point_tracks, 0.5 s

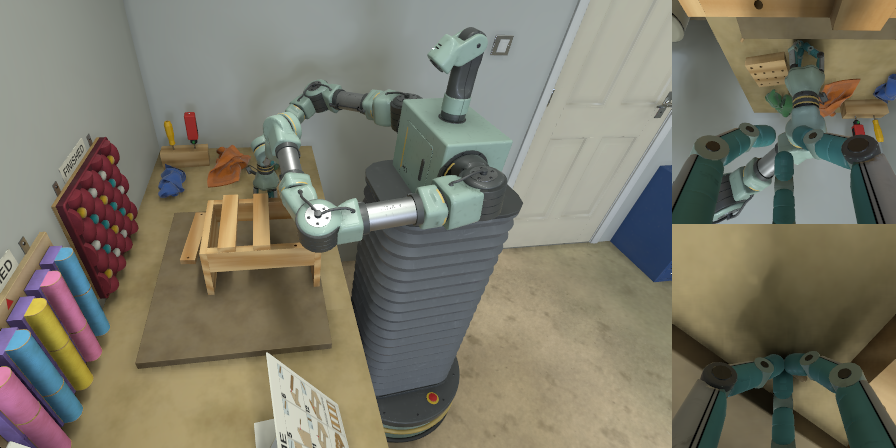R -260 -73 1479, -6 78 62, 92 -20 34, 1, tips 0 -8 145, 8 4 145, -8 3 145. L -167 -198 1180, -15 12 98, -81 55 -20, 18, tips 0 17 146, 15 -8 146, -15 -8 146. Base. Camera 900, 6 -78 -63
0: (265.1, 176.8, 1.405)
1: (263.8, 204.3, 1.476)
2: (269.3, 203.3, 1.483)
3: (0.000, -0.008, 0.145)
4: (0.008, 0.004, 0.145)
5: (-0.008, 0.003, 0.145)
10: (280.5, 144.9, 1.062)
11: (274.5, 160.8, 1.176)
12: (285.1, 154.3, 1.184)
13: (0.000, 0.017, 0.146)
14: (0.015, -0.008, 0.146)
15: (-0.015, -0.008, 0.146)
base: (0.000, 0.000, 0.000)

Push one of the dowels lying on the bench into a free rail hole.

0: (262.5, 175.4, 1.412)
1: (261.5, 202.7, 1.483)
2: (266.8, 201.8, 1.490)
3: (0.000, -0.006, 0.144)
4: (0.003, 0.002, 0.143)
5: (-0.003, 0.002, 0.143)
10: (280.4, 144.9, 1.062)
11: (274.4, 160.8, 1.176)
12: (285.0, 154.4, 1.184)
13: (0.000, 0.018, 0.146)
14: (0.015, -0.009, 0.146)
15: (-0.014, -0.008, 0.147)
